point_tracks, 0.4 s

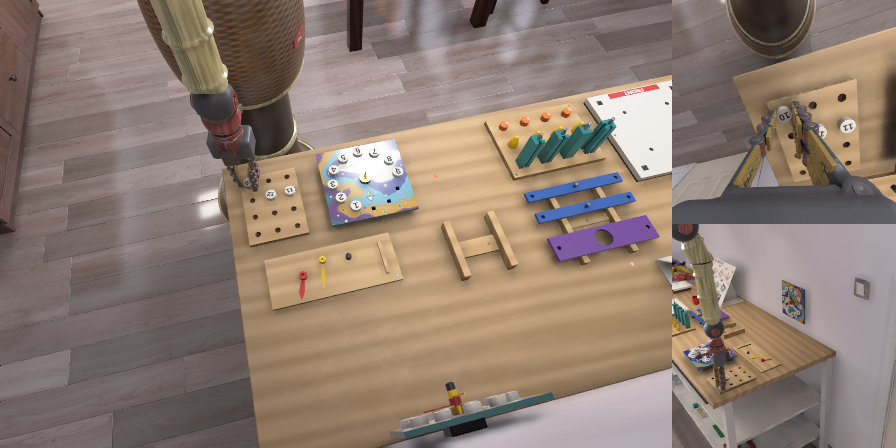R -221 -109 1019, 3 45 89, 100 -1 -3, 24. Base. Camera 884, -3 -45 -89
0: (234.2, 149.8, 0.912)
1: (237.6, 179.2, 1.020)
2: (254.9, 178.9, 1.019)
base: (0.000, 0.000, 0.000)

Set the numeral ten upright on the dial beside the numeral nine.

0: (234.3, 142.2, 0.887)
1: (239.6, 173.1, 0.994)
2: (253.4, 172.9, 0.993)
